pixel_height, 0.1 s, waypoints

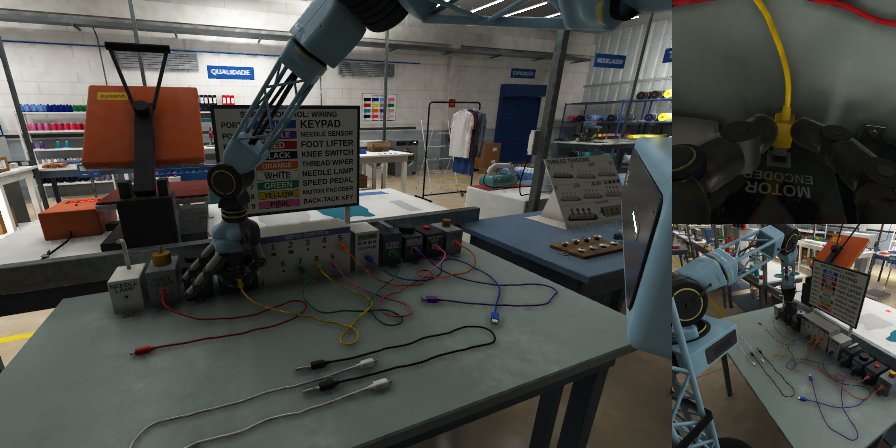R -257 388 769, -8 99 14, -89 0 -45, 8, tips 0 -17 175, 30 123 159, 0 15 177, -30 126 156. Camera 451, 0 30 95, 100 1 0

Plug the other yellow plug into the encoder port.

R238276063500501498492t500526487i500503497m500461477r500500500
